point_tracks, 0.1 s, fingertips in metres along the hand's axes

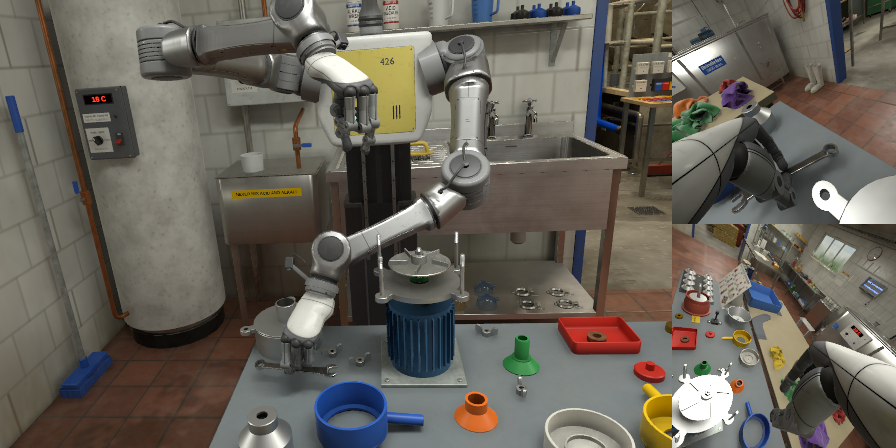R 33 -131 804, 7 94 32, 63 21 -74, 14, tips 15 30 134, 16 72 135, 7 47 80, -11 44 71. L -78 276 951, -9 92 38, 33 -33 88, 0, tips 18 -40 122, 19 -62 124, 7 -49 67, -11 -47 60. Base. Camera 602, -7 -94 -32
0: (350.8, 65.5, 0.765)
1: (348.5, 141.7, 0.817)
2: (362.2, 143.5, 0.792)
3 thumb: (0.015, 0.030, 0.134)
4 index: (0.016, 0.072, 0.135)
5 middle: (0.007, 0.047, 0.080)
6 ring: (-0.011, 0.044, 0.071)
10: (298.6, 313.4, 0.906)
11: (296.7, 363.3, 0.960)
12: (292.6, 369.5, 0.943)
13 thumb: (0.018, -0.040, 0.122)
14 index: (0.019, -0.062, 0.124)
15 middle: (0.007, -0.049, 0.067)
16 ring: (-0.011, -0.047, 0.060)
base: (0.000, 0.000, 0.000)

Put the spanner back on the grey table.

0: (350.6, 65.6, 0.765)
1: (348.3, 141.8, 0.817)
2: (362.0, 143.6, 0.792)
3 thumb: (0.015, 0.029, 0.134)
10: (300.3, 325.9, 0.914)
11: (298.2, 374.9, 0.968)
12: (294.1, 381.1, 0.951)
13 thumb: (0.018, -0.047, 0.119)
14 index: (0.021, -0.053, 0.119)
